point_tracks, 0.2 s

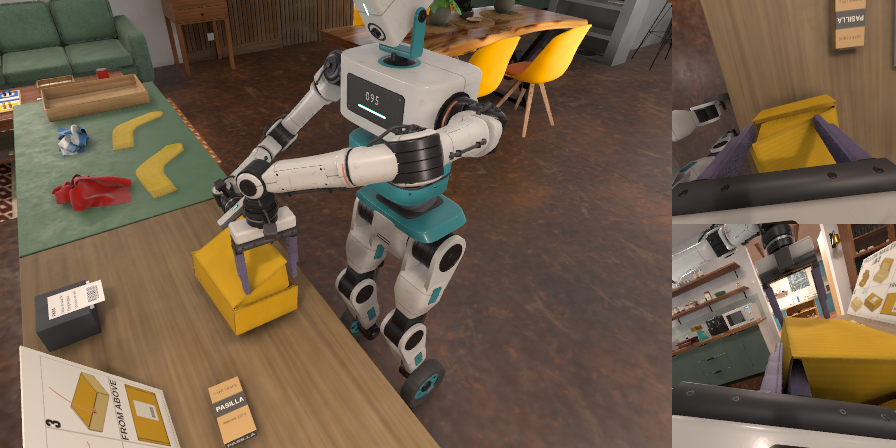R -178 42 1077, 58 50 -65, -72 69 -11, 6. L -148 123 953, 0 80 60, -88 29 -39, 100. Base. Camera 818, 0 -79 -62
0: (244.4, 216.7, 1.155)
1: (268.8, 236.1, 1.078)
2: (261.4, 243.2, 1.075)
10: (263.5, 235.9, 0.882)
11: (243.4, 287.1, 0.930)
12: (293.5, 268.9, 0.976)
base: (0.000, 0.000, 0.000)

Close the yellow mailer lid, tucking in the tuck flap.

0: (246.7, 218.0, 1.139)
1: (270.1, 238.8, 1.061)
2: (261.3, 246.5, 1.058)
10: (263.1, 232.2, 0.899)
11: (244.7, 282.4, 0.948)
12: (290.9, 263.3, 0.998)
